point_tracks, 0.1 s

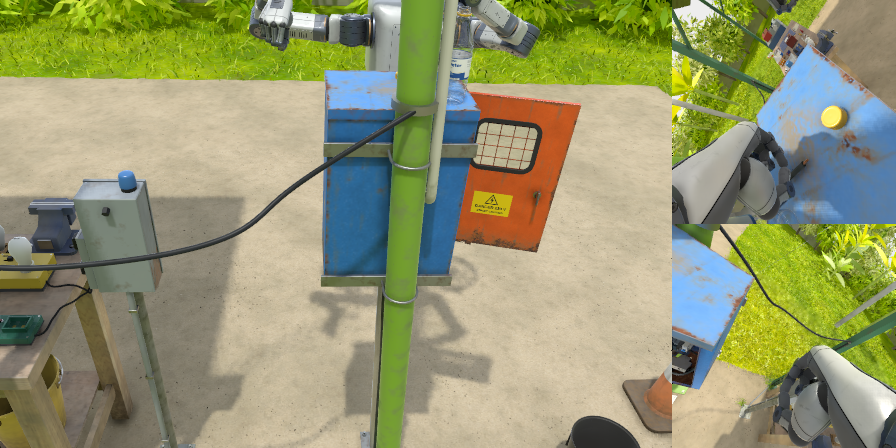R -143 -460 1477, -3 82 57, -21 56 -80, 0, tips 18 37 105, 20 49 106, 7 44 66, -10 42 59, -22 40 53. L 202 -346 1340, 2 96 27, 99 -7 15, 0, tips 18 -38 106, 19 -53 108, 6 -43 74, -10 -40 66, -21 -39 60. Camera 2029, 3 -82 -57
0: (280.2, 3.2, 1.408)
1: (282.6, 49.2, 1.485)
2: (280.4, 51.5, 1.469)
3: (0.018, 0.037, 0.105)
4: (0.020, 0.049, 0.106)
5: (0.007, 0.044, 0.066)
6: (-0.010, 0.042, 0.059)
7: (-0.022, 0.040, 0.053)
10: (419.6, 27.4, 1.307)
11: (422.6, 79.8, 1.341)
12: (414.6, 80.0, 1.338)
13: (0.018, -0.038, 0.106)
14: (0.019, -0.053, 0.108)
15: (0.006, -0.043, 0.074)
16: (-0.010, -0.040, 0.066)
17: (-0.021, -0.039, 0.060)

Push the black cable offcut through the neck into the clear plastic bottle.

0: (280.2, 3.3, 1.408)
1: (282.6, 49.3, 1.485)
2: (280.4, 51.6, 1.469)
3: (0.018, 0.036, 0.105)
4: (0.020, 0.047, 0.106)
6: (-0.010, 0.043, 0.058)
7: (-0.022, 0.041, 0.053)
10: (419.6, 30.2, 1.308)
11: (424.3, 82.5, 1.343)
12: (412.9, 82.8, 1.339)
13: (0.018, -0.027, 0.106)
14: (0.017, -0.066, 0.108)
16: (-0.010, -0.040, 0.065)
